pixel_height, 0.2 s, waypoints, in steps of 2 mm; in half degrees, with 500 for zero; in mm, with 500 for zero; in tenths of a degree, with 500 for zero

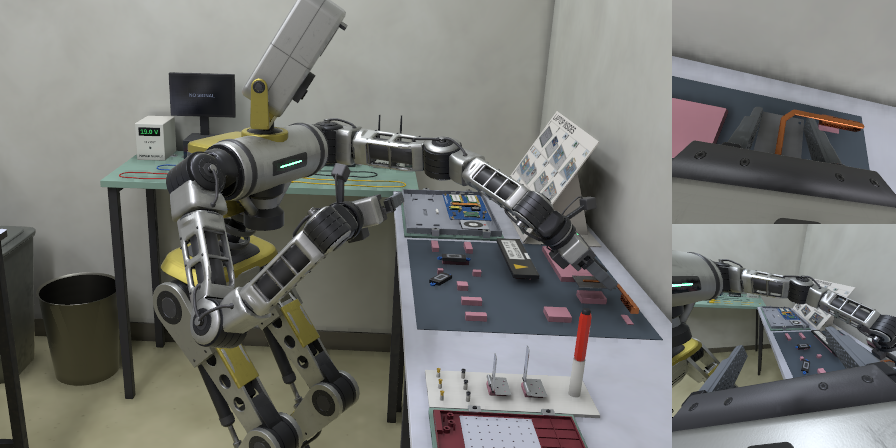R 73 407 1309, 38 8 92, 87 -36 -32, 110. L 557 560 1351, 76 65 -4, -6 1 -100, 59. Base. Camera 1415, 1 32 95, 100 -2 0

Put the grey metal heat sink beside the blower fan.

R369205504 L593272428500500500496 B500500500
